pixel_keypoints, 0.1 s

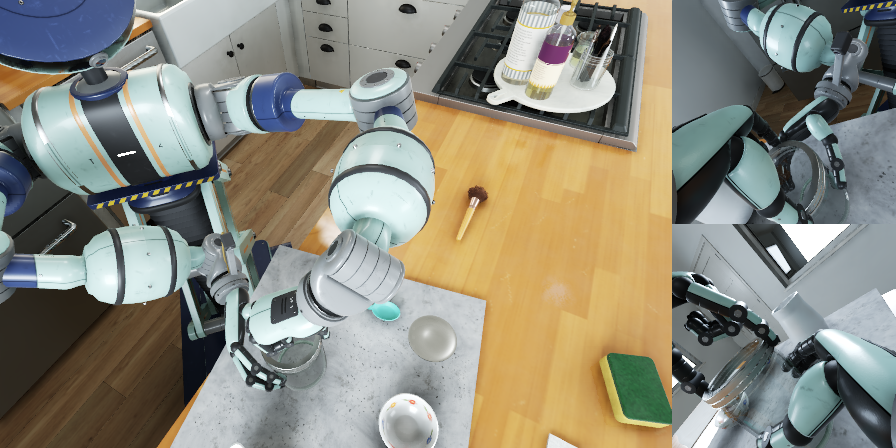R -73 200 583, 92 38 -6, -34 75 -57, 76, tips 17 2 125, 21 92 126, 4 93 125, -13 90 121. L -68 160 531, 5 62 78, 100 -8 0, 58, tips 17 4 125, 14 -93 126, 6 -45 63, -10 -43 56. Camera 1550, -6 -62 -78

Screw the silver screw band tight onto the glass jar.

R384645498463651494443725508t498532497i500481500m500491500r500494501 L436607499473663499430667500t493482501i503520500m500500500r500500500
